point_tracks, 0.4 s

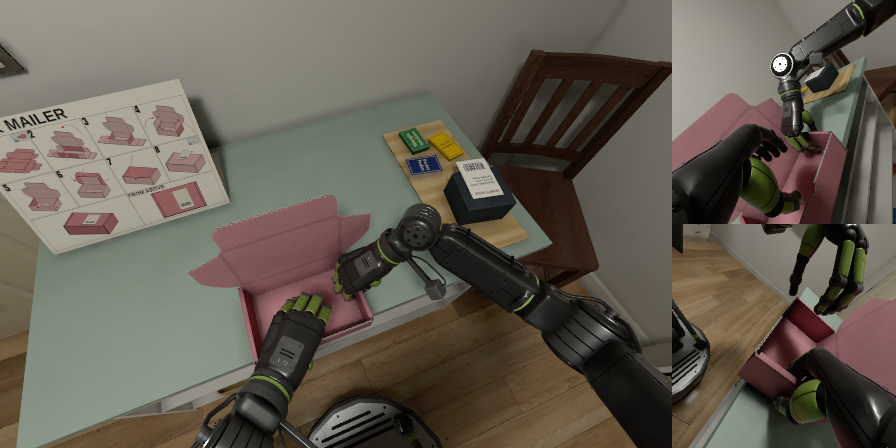R 45 145 653, -2 49 87, -93 31 -19, 5, tips 15 38 124, 21 58 125, 4 58 124, -12 59 121, -28 58 109. L -38 183 521, 8 15 98, -37 92 -11, 58, tips 15 -11 124, 21 -84 125, 4 -84 125, -13 -84 122, -28 -86 109. Base. Camera 1471, 0 -49 -87
0: (361.2, 270.9, 0.548)
1: (361.5, 288.5, 0.655)
2: (350.7, 292.7, 0.651)
3: (0.015, 0.038, 0.124)
4: (0.021, 0.058, 0.125)
5: (0.004, 0.058, 0.124)
6: (-0.012, 0.059, 0.121)
7: (-0.028, 0.058, 0.109)
10: (299.0, 347.1, 0.402)
11: (304.1, 351.7, 0.516)
12: (321.5, 307.9, 0.525)
13: (0.015, -0.011, 0.124)
14: (0.021, -0.084, 0.125)
15: (0.004, -0.084, 0.125)
16: (-0.013, -0.084, 0.122)
17: (-0.028, -0.086, 0.109)
base: (0.000, 0.000, 0.000)

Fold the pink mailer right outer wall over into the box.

0: (360.1, 272.4, 0.550)
1: (362.1, 288.9, 0.658)
2: (349.3, 293.8, 0.653)
3: (0.015, 0.036, 0.123)
4: (0.022, 0.063, 0.125)
5: (0.004, 0.062, 0.124)
6: (-0.012, 0.064, 0.121)
7: (-0.028, 0.062, 0.109)
10: (247.2, 325.1, 0.404)
11: (255.4, 342.2, 0.511)
12: (288.0, 311.3, 0.523)
13: (0.015, -0.013, 0.125)
14: (0.021, -0.081, 0.125)
15: (0.004, -0.080, 0.125)
16: (-0.013, -0.082, 0.122)
17: (-0.028, -0.083, 0.109)
